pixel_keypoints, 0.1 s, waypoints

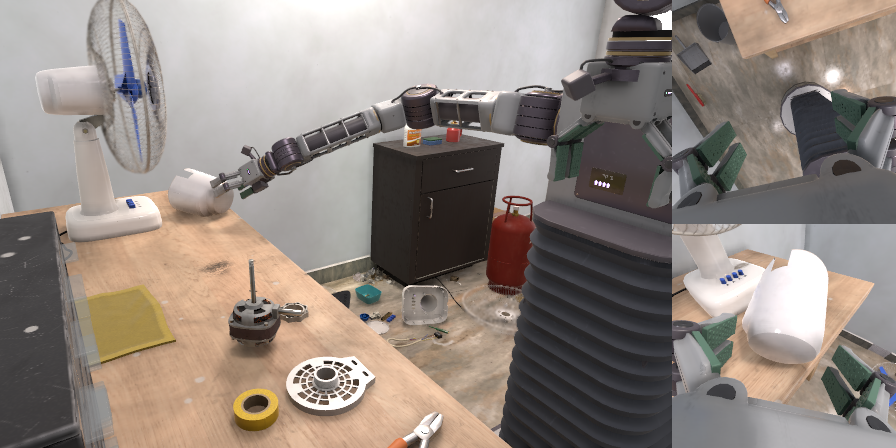R -324 -98 1407, -82 41 39, 43 -1 90, 112. L 332 -42 574, 0 93 36, -51 -31 80, 112. Camera 490, 0 -93 -36

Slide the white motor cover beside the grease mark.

R418425503374451503402453503 L792295500722429499828470499
